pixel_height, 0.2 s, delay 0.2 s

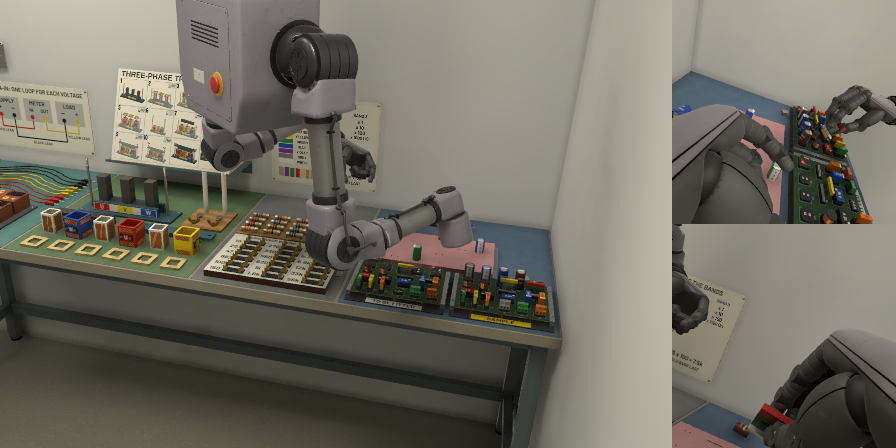R 260 682 1522, -17 70 69, 20 -66 72, 3, tips 16 36 124, 21 55 125, 5 54 124, -12 43 55, -28 40 51. L 82 645 1681, 3 57 -82, -99 -8 -8, 34, tips 15 -13 124, 23 -80 126, 5 -44 74, -11 -40 66, -27 -38 59. Base. Camera 844, 1 42 91, 100 -3 0

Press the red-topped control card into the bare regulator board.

R429229133471502500497t506539478i498476488m500480487r500500500l500499501 L348181186534504500501t500501500i500500500m500500500r500500500l500500500 B500500500
